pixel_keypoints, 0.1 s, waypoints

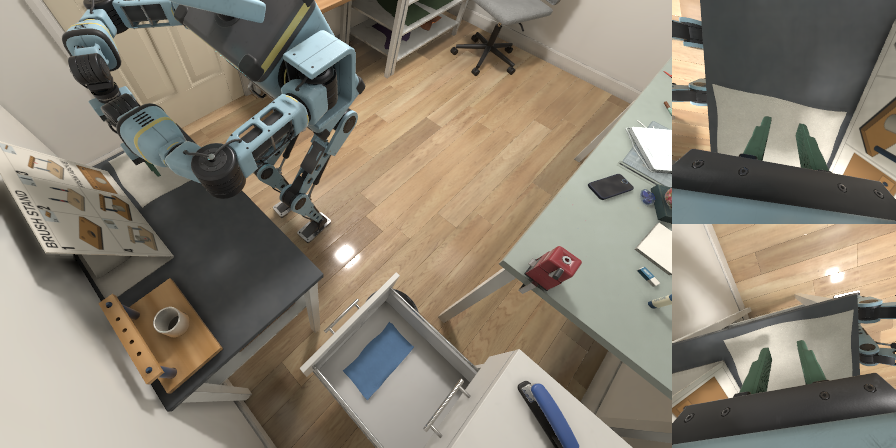R -669 -314 1007, -4 50 87, 75 -56 35, 36. L -524 -170 934, -3 49 87, -75 56 -34, 36. Base. Camera 1567, 3 -49 -87

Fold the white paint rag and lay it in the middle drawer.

R280319522292370520309358520 L313380523323428521340416521 B500500500
